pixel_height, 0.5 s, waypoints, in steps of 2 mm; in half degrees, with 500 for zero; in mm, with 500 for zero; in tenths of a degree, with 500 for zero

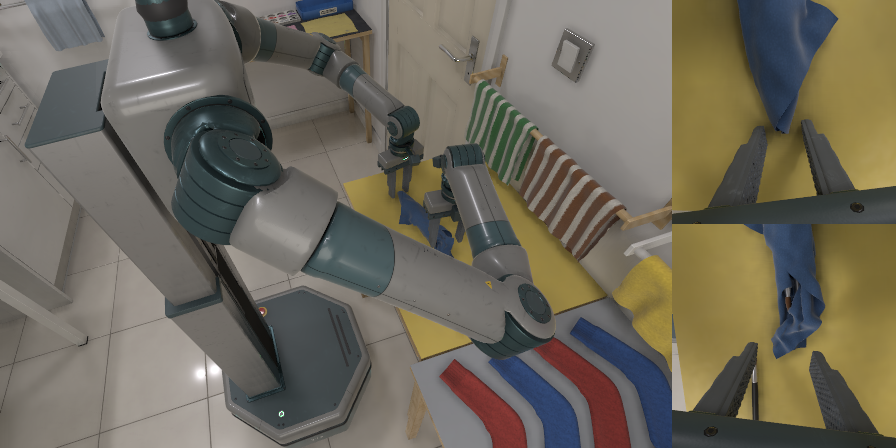R 209 787 575, 0 100 -1, 99 0 16, 59. L 119 865 833, 0 100 1, -89 0 -45, 40. Base. Camera 1641, -7 77 63, 100 9 0

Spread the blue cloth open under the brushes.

R445245419500527500494 L396184410500465500500 B500500500
